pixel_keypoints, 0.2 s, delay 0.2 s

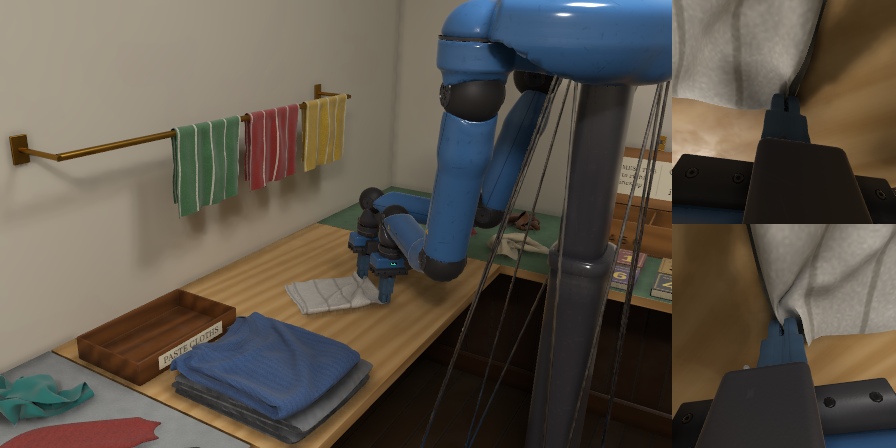R 77 145 1856, -11 95 30, -93 1 -37, 3. L 131 198 1712, -10 95 30, 93 -2 36, 2. Base. Camera 769, 2 -94 -33

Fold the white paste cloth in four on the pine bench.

R530514500528571499523571501 L553543500549605498545605500 B500500500
